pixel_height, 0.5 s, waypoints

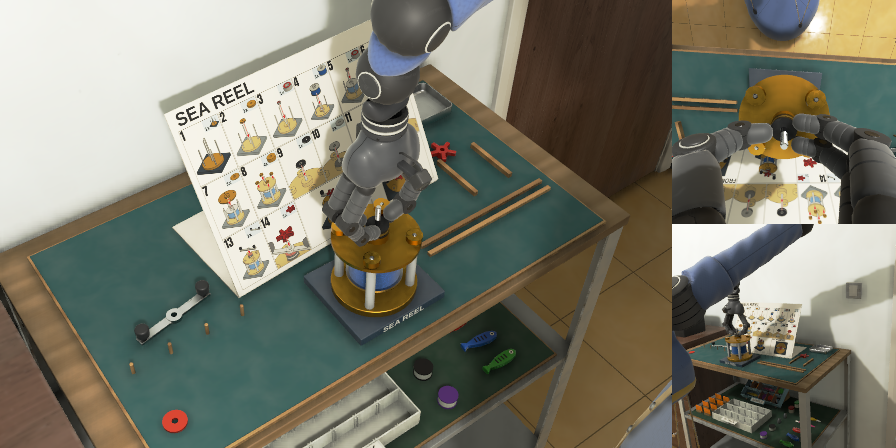R 66 884 853, -1 100 0, -82 0 -58, 22, tips 0 -25 159, 15 19 161, -15 20 161. Base. Camera 1039, 1 72 69, 100 -1 0

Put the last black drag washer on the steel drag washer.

R377214172500500500503t500498500i500502500m500502500 B500500500
